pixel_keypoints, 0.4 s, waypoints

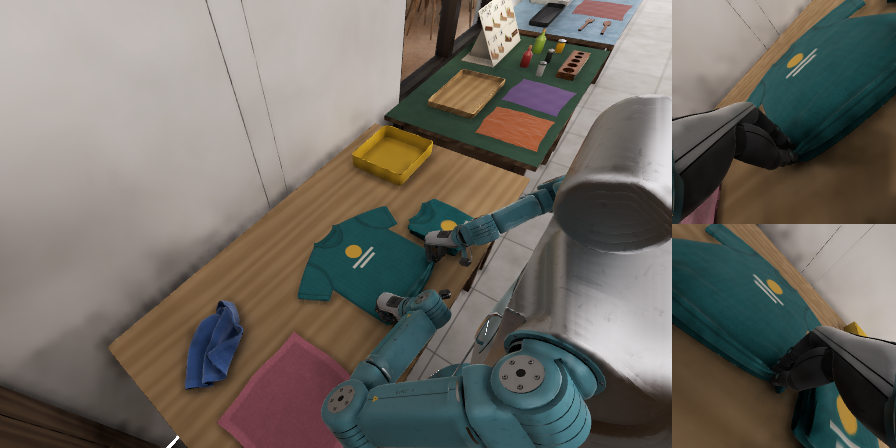R 308 107 1083, 7 66 75, -78 -44 45, 0, tips 16 40 126, 23 52 126, 4 49 125. L 153 263 960, 7 66 75, 78 44 -45, 0, tips 15 -37 126, 21 -50 126, 5 -51 125. Base. Camera 1719, -7 -66 -75

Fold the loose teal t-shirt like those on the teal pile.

R601505485598544486593539486t503533485i496479490m501491495 L554599483555635484549629484t504466484i498521490m500510494 B500500500
